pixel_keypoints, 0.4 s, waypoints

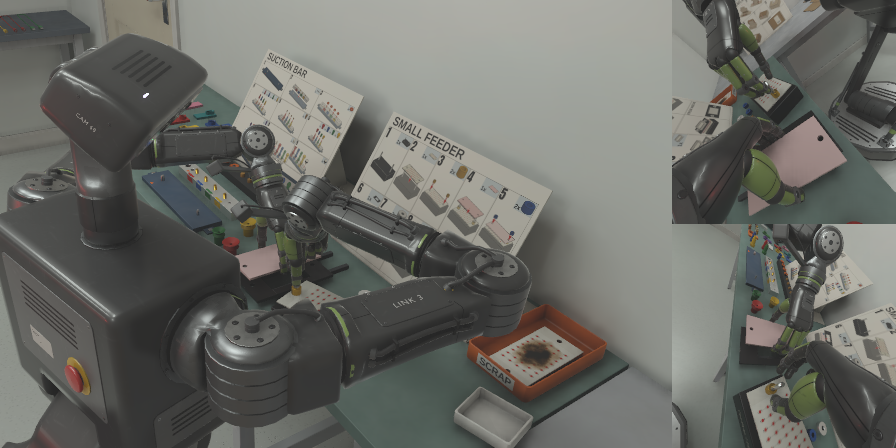R -70 83 1170, -5 86 51, -6 -51 86, 31, tips 15 24 124, 24 69 125, 6 70 125, -10 41 65, -22 40 59. L -122 63 1316, -8 88 46, -56 -43 71, 80, tips 15 -1 125, 21 -95 125, 4 -96 126, -12 -96 122, -27 -91 108. Base. Camera 1563, 5 -86 -50

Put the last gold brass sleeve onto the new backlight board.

R486446491488550490478526492t500500500i500501500m500500500r500500500l500499501 L440465500427531496448561504t500488500i500507501m500504500r500502500l499499499 B500500501
